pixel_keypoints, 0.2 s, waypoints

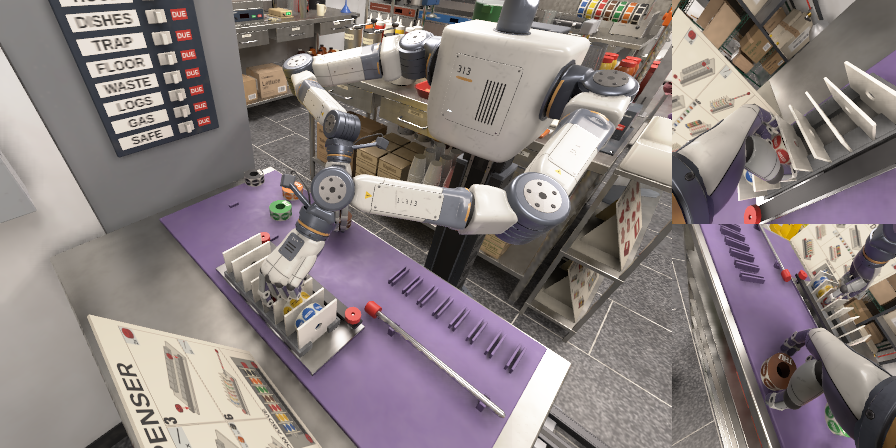R 13 -20 845, -3 76 65, -10 64 -76, 73, tips 15 3 124, 24 91 125, 7 91 126, -10 41 66, -21 39 60. L -93 129 612, -2 77 64, 72 -44 54, 34, tips 15 -14 124, 15 -80 125, 6 -45 62, -10 -43 56, -22 -42 51. Base. Camera 568, 4 -76 -65

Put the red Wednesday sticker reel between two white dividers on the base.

R506428500505472496502503504t500505500i500495500m500495500r500500499l500500499 L444532499458592493441610506t500496500i500504500m500500500r500500500l501501501 B500500500
